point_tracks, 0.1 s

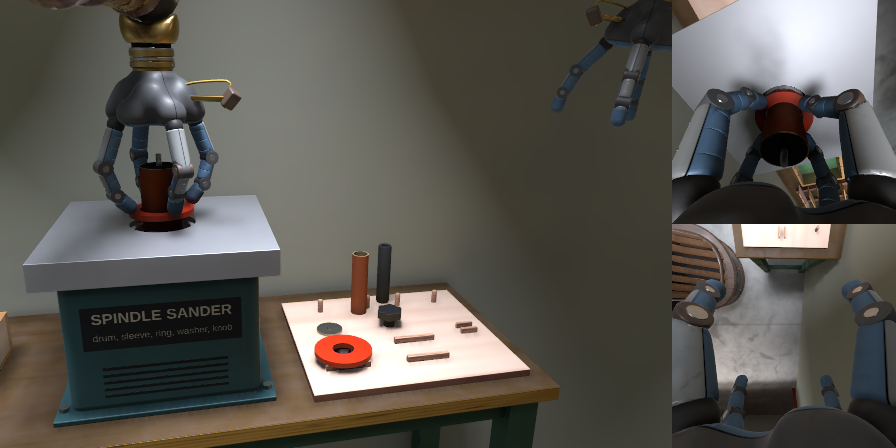R 491 -187 969, -13 95 29, 51 -19 84, 195, tips 0 -110 179, 109 0 179, 0 109 179, -109 0 179. L -255 -40 837, -2 96 29, 63 23 -74, 70, tips 0 42 179, 45 0 179, -1 -48 179, -48 1 179. Base. Camera 475, 2 -96 -29
0: (644.5, 39.2, 0.934)
1: (618.5, 114.9, 0.879)
2: (628.9, 111.0, 1.060)
3: (0.000, -0.110, 0.179)
4: (0.109, 0.000, 0.179)
5: (0.000, 0.109, 0.179)
6: (-0.109, 0.000, 0.179)
10: (155.3, 112.9, 0.803)
11: (174.3, 202.0, 0.804)
12: (149.2, 189.9, 0.870)
13: (0.000, 0.042, 0.179)
14: (0.045, 0.000, 0.179)
15: (-0.001, -0.048, 0.179)
16: (-0.048, 0.001, 0.179)
base: (0.000, 0.000, 0.000)

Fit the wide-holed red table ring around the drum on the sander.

0: (644.7, 39.1, 0.934)
1: (618.7, 114.7, 0.879)
2: (629.0, 110.9, 1.060)
10: (156.0, 121.8, 0.806)
11: (172.8, 209.5, 0.814)
12: (151.8, 198.5, 0.869)
13: (0.000, 0.034, 0.176)
14: (0.033, 0.000, 0.175)
15: (0.000, -0.033, 0.175)
16: (-0.036, 0.000, 0.175)
